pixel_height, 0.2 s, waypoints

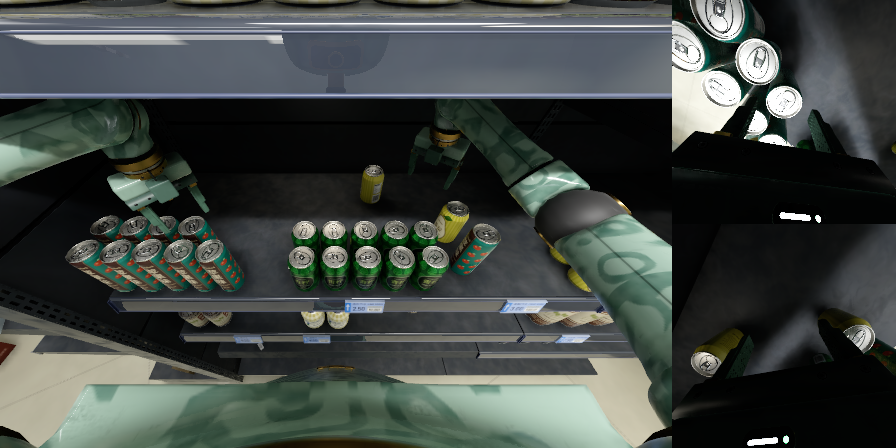R 252 384 489, 7 99 10, 80 0 -60, 91. L -318 349 314, 0 100 0, 71 0 71, 71. Base. Head 0 50. Camera 525, 0 77 64, 100 0 0

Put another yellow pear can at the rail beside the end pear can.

R407170141505471497500 L183215176500500500500 B500500500 E499500
